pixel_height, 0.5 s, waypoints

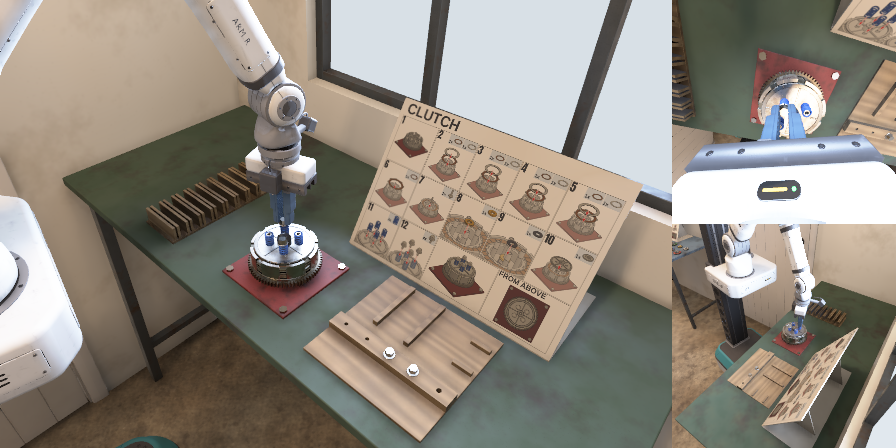R -90 561 731, -1 100 0, 91 1 -41, 11. Camera 672, 0 62 78, 100 -1 0

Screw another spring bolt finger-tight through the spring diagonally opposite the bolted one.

R283214113499530500515
